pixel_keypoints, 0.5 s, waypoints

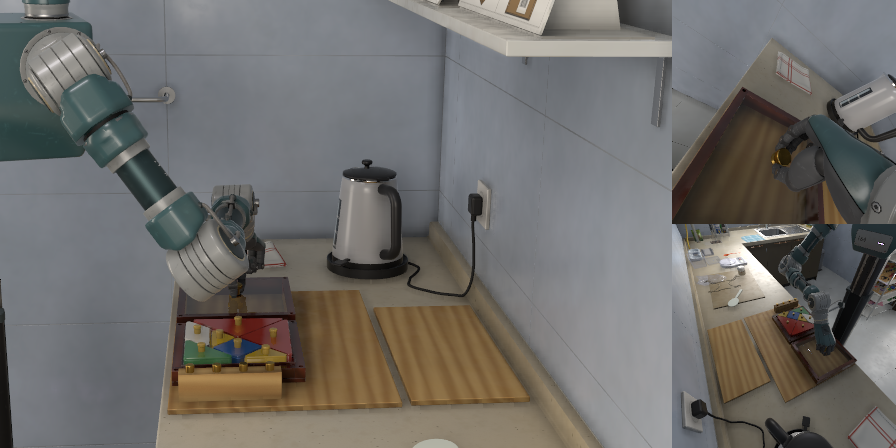R -194 123 2071, -2 96 27, 7 -27 96, 14, tips 16 31 124, 23 61 125, 6 59 125, -10 41 65, -21 39 58. Base. Camera 744, 2 -96 -27

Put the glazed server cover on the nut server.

R399487497398580501399575494t502526490i498487496m499488494r500500494l501500496 B500500500
